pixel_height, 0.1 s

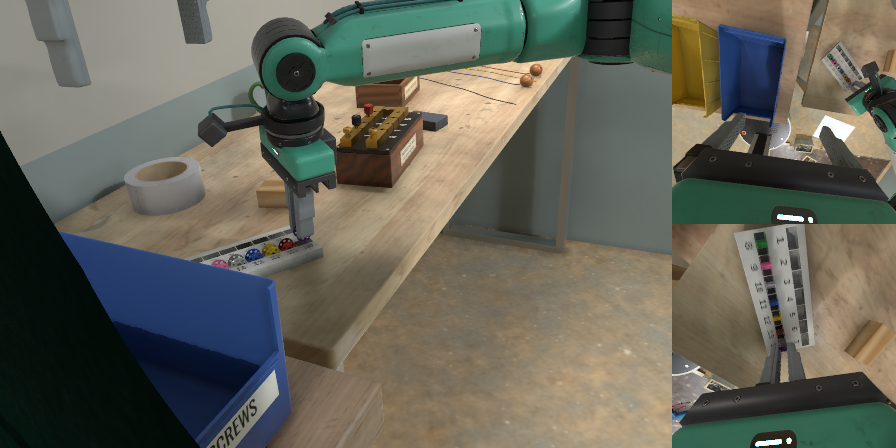R -77 347 676, -6 99 13, -44 -14 89, 11. L -143 74 434, 0 100 0, 48 0 88, 110. Camera 389, -4 46 89, 100 10 0

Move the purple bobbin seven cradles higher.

R301224039500499500497 L139043315500500500500
